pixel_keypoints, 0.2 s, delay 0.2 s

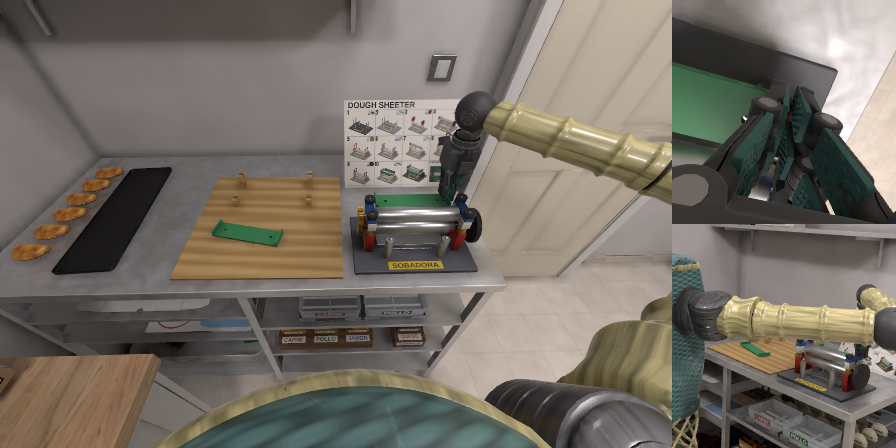R 317 -93 784, 0 70 71, 100 -2 2, 5. Base. Head -19 45. Camera 1492, 0 -70 -71

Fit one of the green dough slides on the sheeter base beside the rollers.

R621400501605453501610453501 B500500500
